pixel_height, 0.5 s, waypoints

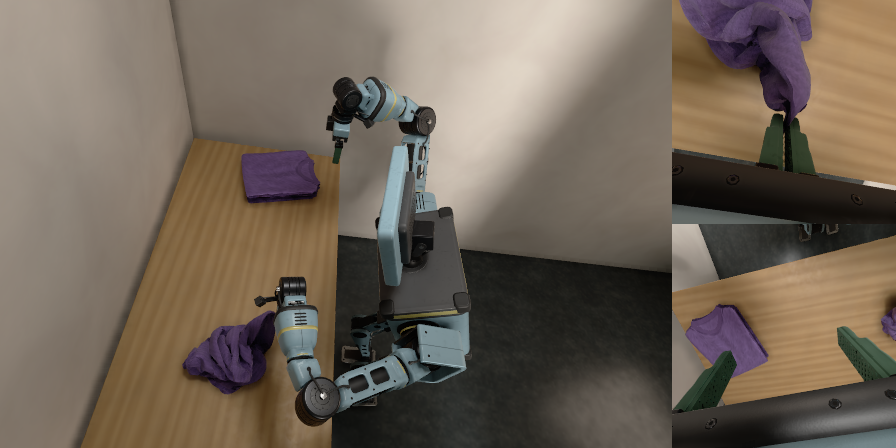R 140 875 966, 0 100 0, -2 0 -100, 110. L 10 1219 512, -12 99 1, 3 -1 100, 5. Base. Camera 1436, 13 80 59, 99 -16 0

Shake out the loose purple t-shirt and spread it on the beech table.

R335146561 L288290305501515511495 B500500500
